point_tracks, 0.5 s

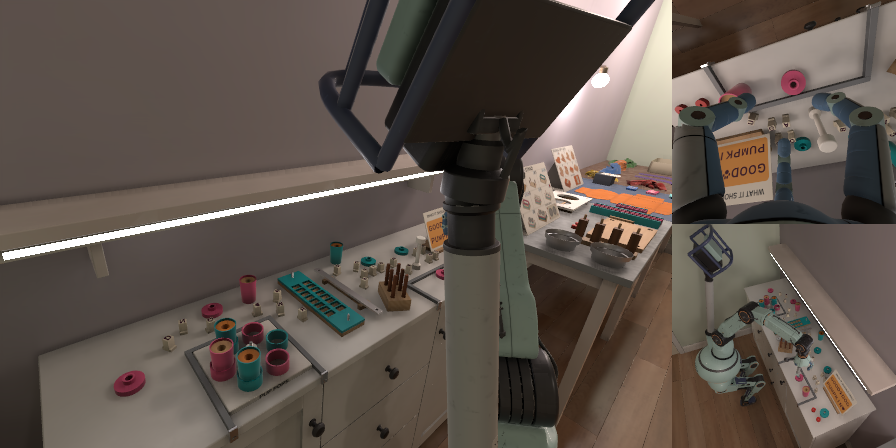R 390 40 1087, -5 92 38, -99 -9 8, 72, tips 0 -44 146, 38 22 147, -38 22 147. Base. Camera 573, 5 -92 -38
0: (462.6, 200.3, 1.042)
1: (469.8, 236.7, 1.083)
2: (440.8, 234.1, 1.090)
3: (0.000, -0.044, 0.146)
4: (0.038, 0.022, 0.147)
5: (-0.038, 0.022, 0.147)
base: (0.000, 0.000, 0.000)

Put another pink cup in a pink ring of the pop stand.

0: (479.1, 206.6, 1.103)
1: (485.5, 240.8, 1.145)
2: (457.7, 238.4, 1.152)
4: (0.039, 0.022, 0.147)
5: (-0.039, 0.022, 0.147)
